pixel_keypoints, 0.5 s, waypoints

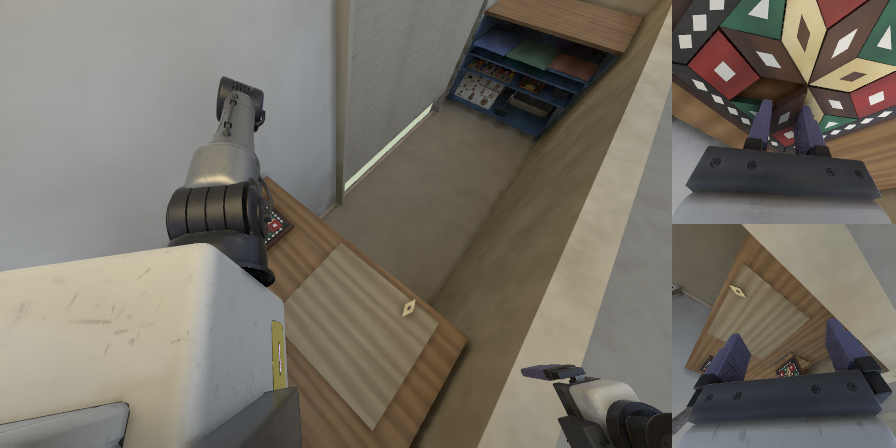R 328 280 331, 0 47 88, 16 87 -46, 94. L -371 -13 922, 0 47 88, 3 88 -47, 30. Base. Camera 1668, 0 -47 -88

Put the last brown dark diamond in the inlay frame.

L398471503408505499411484506 B500500500
